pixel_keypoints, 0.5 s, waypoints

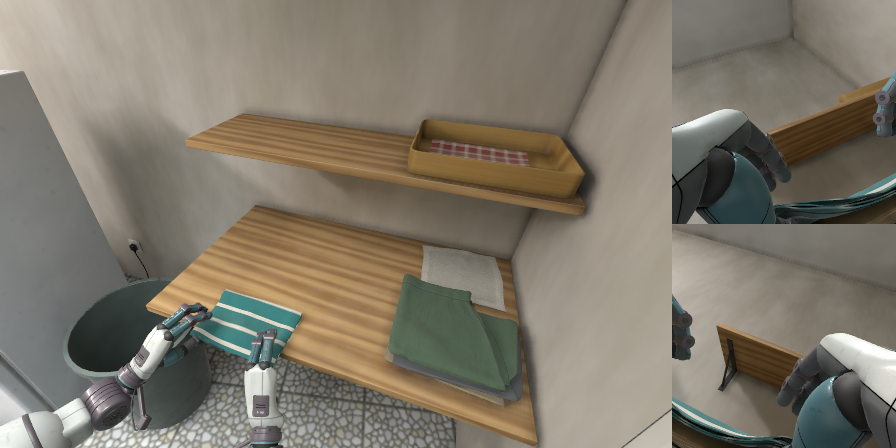R -168 304 775, -2 -38 92, 1 -92 -38, 47, tips 21 24 153, 30 91 155, 6 92 155. L -345 263 824, 64 -24 73, -18 88 44, 43, tips 22 -28 153, 30 -91 155, 6 -92 155. Base. Camera 1504, 2 -82 -57

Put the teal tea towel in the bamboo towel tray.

R421747501432700502430665499t500500500i500500500m500500500 L320685502368664504367634500t500503501i500499499m500500500 B500500500
